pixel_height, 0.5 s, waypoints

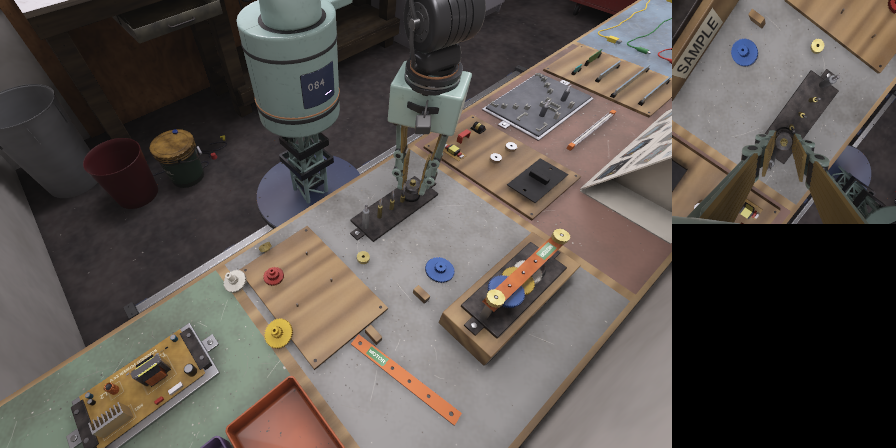R 142 590 568, 0 100 1, -92 -1 39, 33. Camera 648, -3 79 61, 100 4 0

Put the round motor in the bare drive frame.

R412182049499500500467
